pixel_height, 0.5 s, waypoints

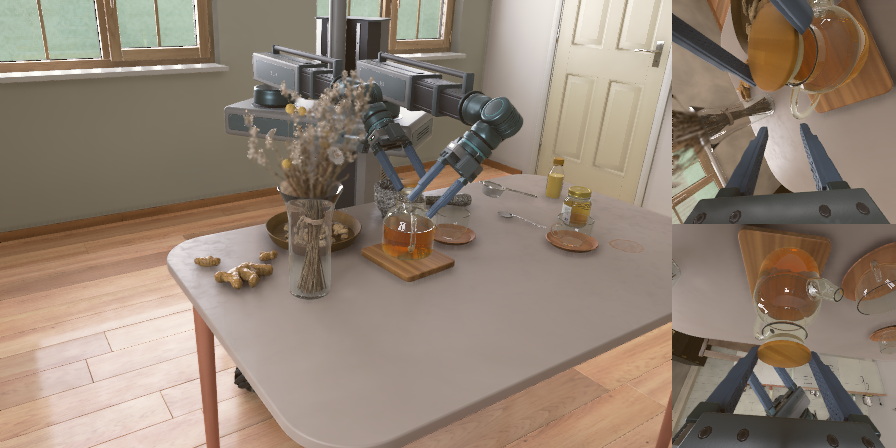R 179 402 1220, 45 67 -59, 80 1 61, 71. L 190 417 1121, -65 73 -18, 73 67 10, 46. Camera 584, 1 38 92, 100 -2 0

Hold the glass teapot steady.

R410181183500498500490 L421203167
